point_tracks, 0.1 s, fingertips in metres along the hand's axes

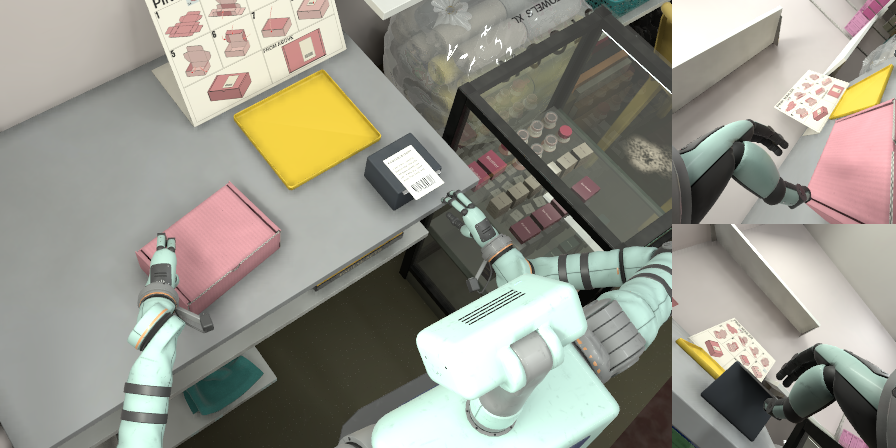R 230 -32 1648, -54 -37 76, -24 -79 -56, 27, tips 13 20 104, 17 59 105, 3 59 105. L -295 69 1436, -12 -2 99, 7 100 3, 54, tips 12 -6 104, 18 -73 105, 4 -72 105. Base. Camera 2340, 7 -48 -87
0: (487.9, 229.5, 1.557)
1: (449.7, 216.3, 1.661)
2: (446.0, 197.9, 1.635)
3 thumb: (0.013, 0.020, 0.104)
4 index: (0.017, 0.059, 0.105)
5 middle: (0.003, 0.059, 0.105)
10: (162.8, 266.6, 1.317)
11: (170.6, 282.3, 1.437)
12: (167.6, 241.2, 1.435)
13 thumb: (0.012, -0.006, 0.104)
14 index: (0.018, -0.073, 0.105)
15 middle: (0.004, -0.072, 0.105)
base: (0.000, 0.000, 0.000)

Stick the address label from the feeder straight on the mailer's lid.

0: (484.8, 228.6, 1.567)
1: (447.3, 215.5, 1.671)
2: (443.5, 196.8, 1.644)
3 thumb: (0.013, 0.019, 0.104)
4 index: (0.017, 0.060, 0.105)
10: (162.7, 266.7, 1.317)
11: (170.5, 282.5, 1.437)
12: (167.6, 241.1, 1.435)
13 thumb: (0.013, -0.006, 0.104)
